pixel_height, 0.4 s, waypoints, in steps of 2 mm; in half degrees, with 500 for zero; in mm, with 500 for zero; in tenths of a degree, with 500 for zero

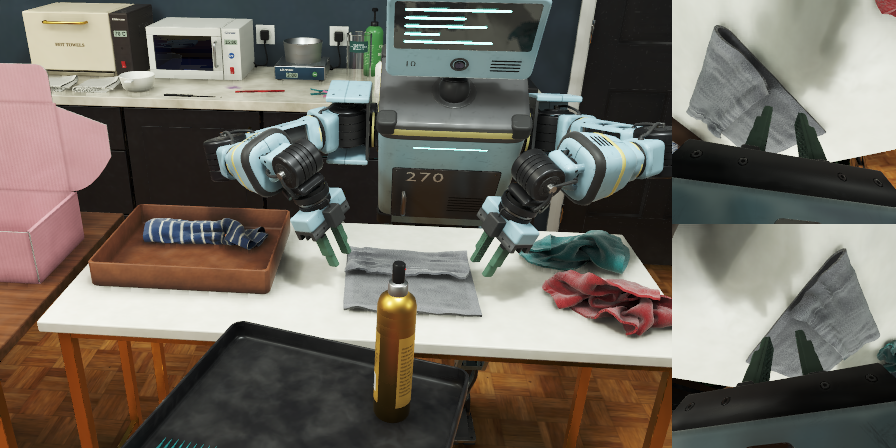R 9 606 1146, 37 93 7, 58 -28 77, 31. L 287 607 1113, -34 93 14, 41 28 -87, 31. Base. Camera 1477, 0 43 90, 100 -1 0

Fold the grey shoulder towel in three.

R340261436486458526500 L481270436481542477500
